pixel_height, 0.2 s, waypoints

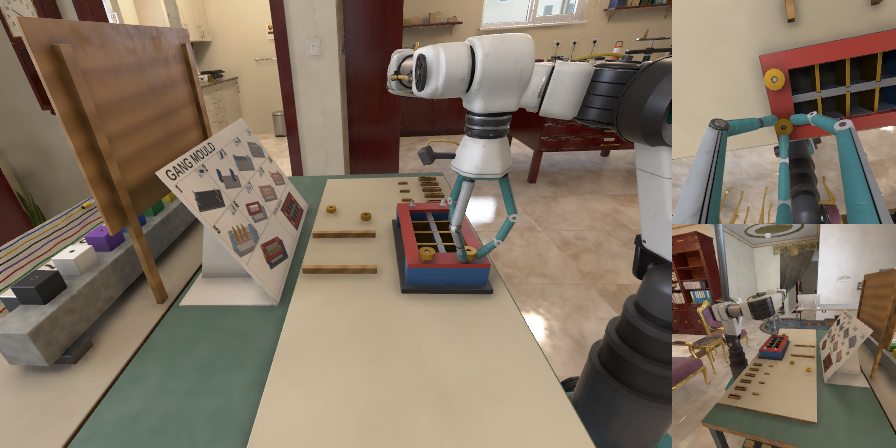R 210 330 487, 0 100 0, 71 0 71, 21, tips 0 -17 198, 15 8 199, -15 9 198. Base. Camera 417, -3 47 88, 100 6 0

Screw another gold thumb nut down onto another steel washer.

R467250087500568500485t500511497i482494494m516489493 B500500500
